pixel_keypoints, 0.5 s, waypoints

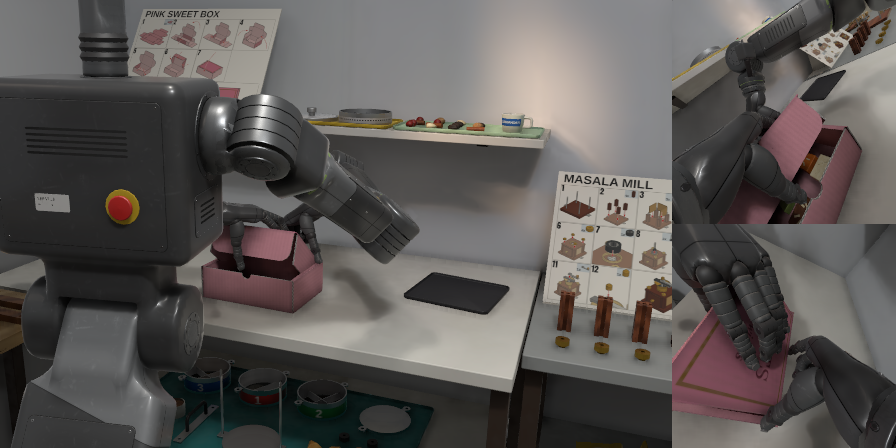R -87 74 1500, -4 100 1, -82 -4 57, 72, tips 15 -13 123, 15 106 123, 6 44 74, -10 40 66, -21 39 60. L -154 57 1421, 34 84 42, -81 49 -32, 96, tips 15 9 123, 21 -106 124, 4 -106 125, -12 -107 122, -28 -104 102. Base. Camera 536, 2 -97 -26

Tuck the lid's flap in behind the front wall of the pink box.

R462472499473554503445550497t503515504i501493502m500500499r500500499l500500499 L405468501404561501450521500t497498500i502498499m500500500r500500500l500501500 B500500500
